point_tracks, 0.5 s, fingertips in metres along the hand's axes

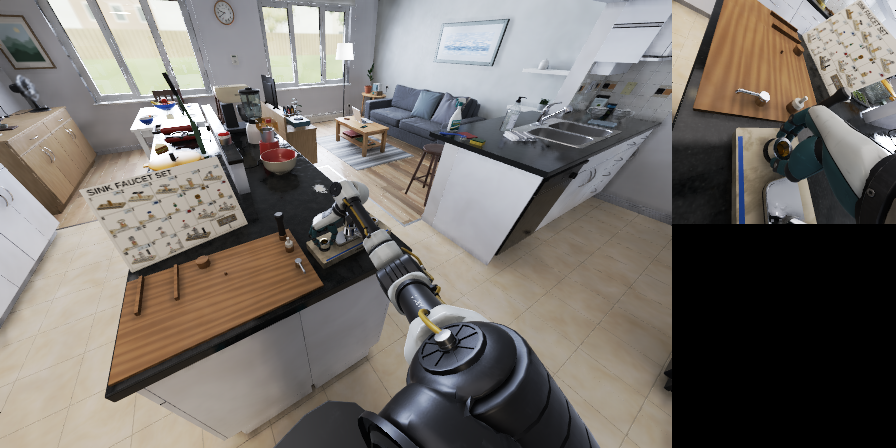R -43 66 818, 0 78 62, -100 2 -1, 29, tips 15 23 124, 23 67 125, 6 68 125, -10 43 56, -22 42 51. Base. Head -42 38. Camera 624, 0 -78 -63
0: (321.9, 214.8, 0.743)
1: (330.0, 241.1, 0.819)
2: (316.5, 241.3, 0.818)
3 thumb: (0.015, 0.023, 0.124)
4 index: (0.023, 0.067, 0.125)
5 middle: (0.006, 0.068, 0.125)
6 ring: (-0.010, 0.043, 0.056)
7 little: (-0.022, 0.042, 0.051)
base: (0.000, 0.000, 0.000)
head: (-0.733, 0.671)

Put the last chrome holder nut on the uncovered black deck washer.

0: (322.3, 214.9, 0.745)
1: (326.2, 243.8, 0.809)
2: (321.0, 238.6, 0.831)
3 thumb: (0.018, 0.054, 0.114)
4 index: (0.021, 0.052, 0.120)
5 middle: (0.006, 0.055, 0.120)
